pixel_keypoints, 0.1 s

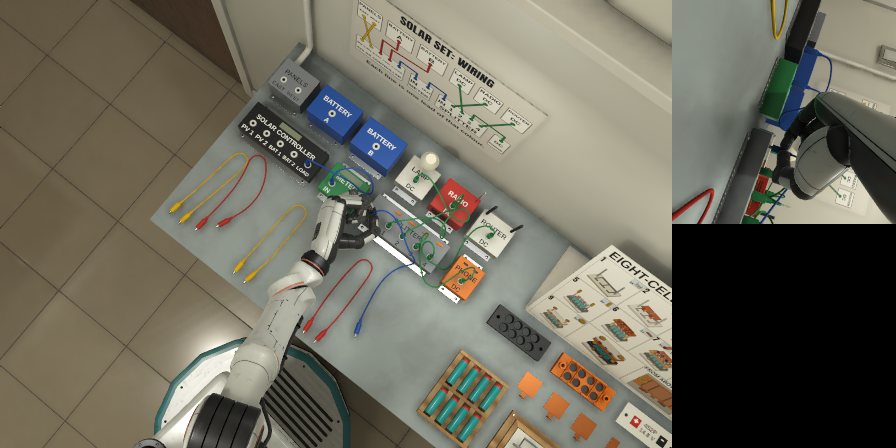R 96 -26 1365, 90 -20 38, -26 -96 11, 0, tips 24 53 154, 26 77 157, 9 64 90, -14 61 80, -31 59 73. Base. Camera 1404, 1 -16 -99

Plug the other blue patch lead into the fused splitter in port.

R494500508540491508538478508t504521489i504480487m500500499r499500499l500500500 B500500500
